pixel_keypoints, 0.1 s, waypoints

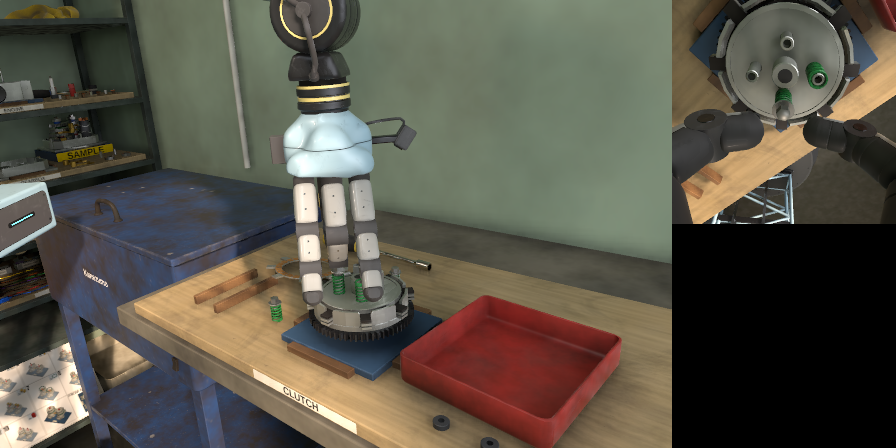R 0 38 635, 7 94 32, 6 32 -95, 27, tips 0 -26 158, 30 119 162, 0 24 160, -30 125 157. Camera 371, -7 -94 -32

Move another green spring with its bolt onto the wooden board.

R493417507499549503502569510t500500500i500506494m500500500r500500500
